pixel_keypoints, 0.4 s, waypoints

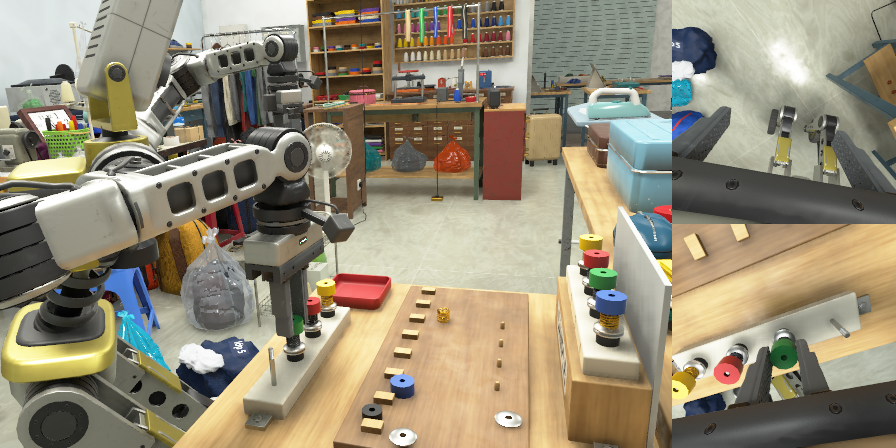R -55 120 691, 6 96 28, -42 27 -86, 27. L -109 -182 1261, 6 96 27, 38 23 -89, 110. Base. Camera 377, -6 -96 -27

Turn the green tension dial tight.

R448505500463640474447644527 L447299500 B500500500
